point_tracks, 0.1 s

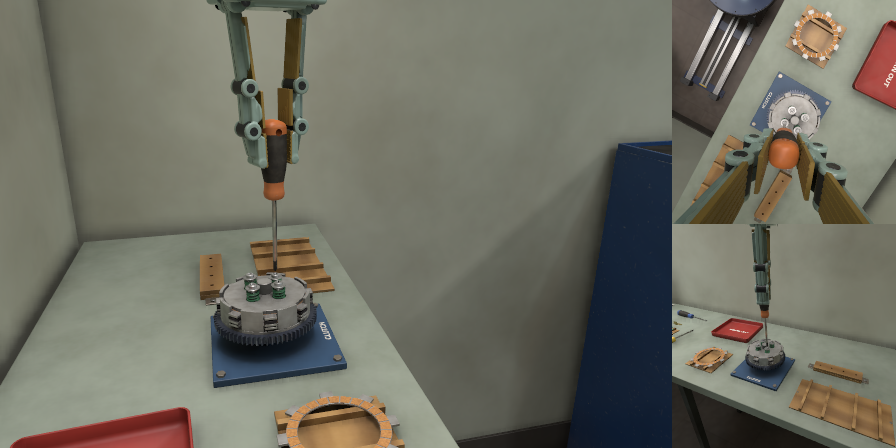R -79 -99 669, 0 95 32, -82 19 -55, 31. Base. Camera 395, 0 -95 -32
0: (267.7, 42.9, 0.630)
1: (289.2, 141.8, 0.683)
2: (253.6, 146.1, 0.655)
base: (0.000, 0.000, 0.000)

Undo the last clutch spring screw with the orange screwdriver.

0: (267.0, 42.9, 0.629)
1: (287.5, 143.3, 0.673)
2: (254.6, 144.9, 0.663)
